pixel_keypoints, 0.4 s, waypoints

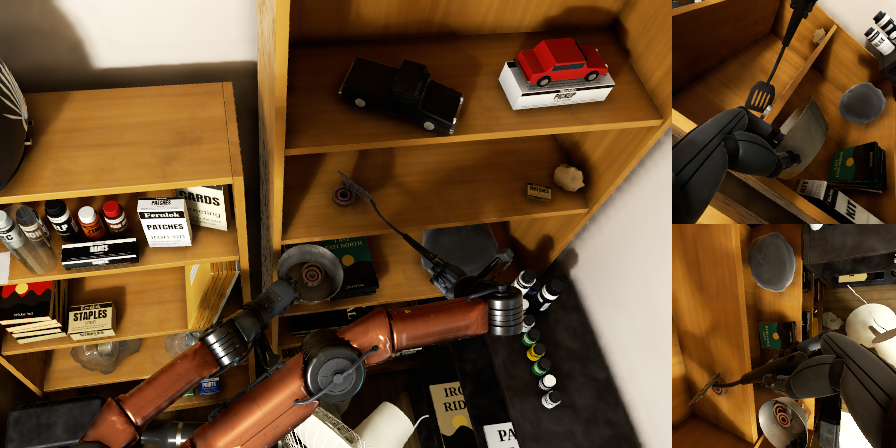R 188 71 1176, -65 -59 48, 24 44 87, 1, tips 17 32 105, 20 63 109, 6 27 73, -9 36 47. L -88 153 1249, 24 9 97, -57 82 7, 0, tips 12 -33 104, 18 -43 106, 2 -42 105, -10 -46 101. Camera 2214, 10 -52 -85

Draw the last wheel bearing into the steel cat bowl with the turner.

R640614494591556495591560490t501519492i498480497m500499498r500500501 L438610499454614500461600499t503468482i498521489m503510494r500503499
